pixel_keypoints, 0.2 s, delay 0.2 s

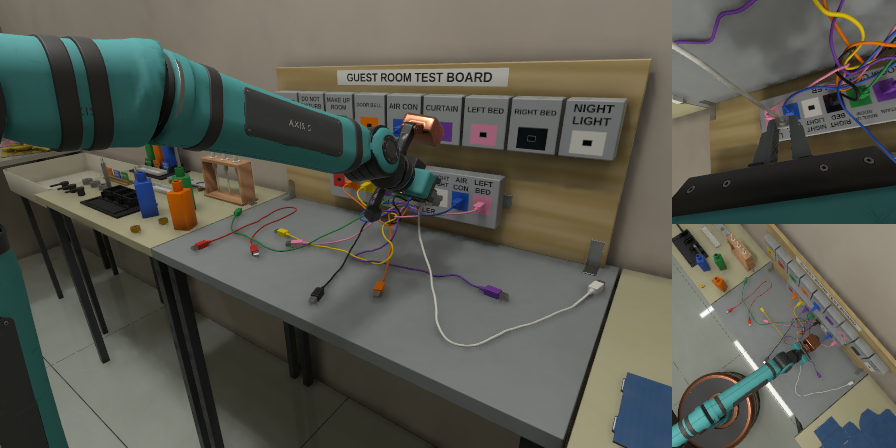R 194 -52 851, 63 29 72, -68 -25 69, 16. Camera 446, -5 -92 -39

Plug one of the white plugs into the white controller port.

R570435598595463606586461590
